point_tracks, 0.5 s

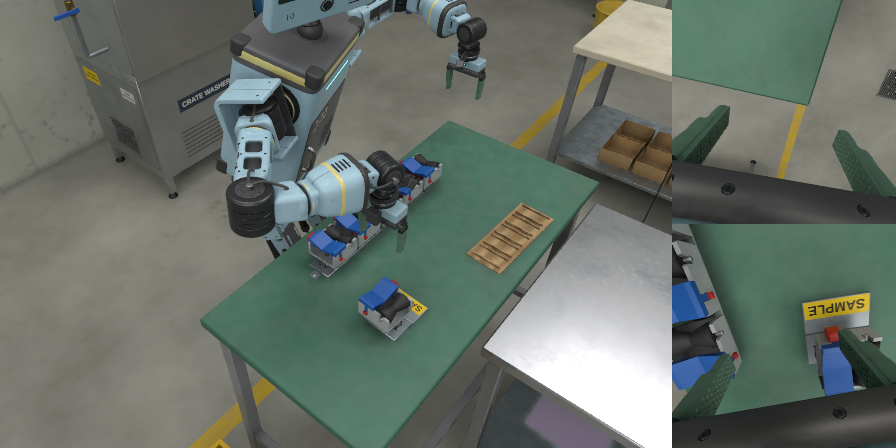R 112 31 1379, 3 72 70, 76 44 -48, 104. L 431 -454 1891, 3 72 70, -76 -44 49, 104. Base. Camera 1150, -3 -72 -69
0: (381.9, 199.5, 1.296)
1: (360.9, 224.6, 1.409)
2: (400.9, 247.3, 1.349)
10: (467.0, 56.2, 1.808)
11: (446.8, 83.3, 1.922)
12: (478.5, 95.0, 1.861)
base: (0.000, 0.000, 0.000)

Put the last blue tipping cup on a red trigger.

0: (384.7, 237.8, 1.226)
1: (362.4, 261.5, 1.339)
2: (404.7, 286.9, 1.279)
10: (467.1, 56.2, 1.807)
11: (446.8, 83.2, 1.921)
12: (478.6, 95.0, 1.861)
